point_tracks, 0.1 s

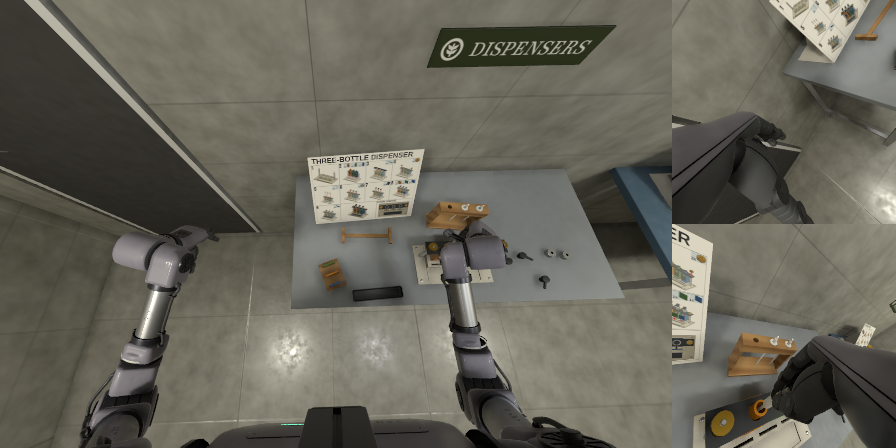R 402 49 722, 1 33 94, 69 -69 24, 1, tips 15 37 124, 21 54 125, 5 53 124, -12 43 56, -28 40 51. L -411 90 691, -22 56 80, -24 77 -60, 96, tips 15 12 123, 26 -105 124, 5 -106 125, -16 -106 122, -40 -102 103. Base. Camera 916, 0 -36 -93
0: (482.5, 226.3, 0.609)
1: (457.9, 240.6, 0.719)
2: (461.5, 235.9, 0.724)
3: (0.015, 0.037, 0.124)
4: (0.021, 0.054, 0.125)
5: (0.005, 0.053, 0.124)
6: (-0.012, 0.043, 0.056)
7: (-0.028, 0.040, 0.051)
10: (190.2, 231.7, 0.595)
11: (190.2, 268.9, 0.656)
12: (212.5, 237.1, 0.726)
13: (0.015, 0.012, 0.123)
14: (0.026, -0.105, 0.124)
15: (0.005, -0.106, 0.125)
16: (-0.016, -0.106, 0.122)
17: (-0.040, -0.102, 0.103)
base: (0.000, 0.000, 0.000)

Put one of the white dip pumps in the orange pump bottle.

0: (478.5, 228.8, 0.626)
1: (455.1, 242.1, 0.737)
2: (458.5, 237.8, 0.741)
3: (0.015, 0.044, 0.122)
4: (0.021, 0.050, 0.123)
5: (0.005, 0.049, 0.122)
7: (-0.027, 0.040, 0.051)
10: (190.3, 231.7, 0.595)
11: (190.3, 268.9, 0.656)
12: (212.6, 237.0, 0.725)
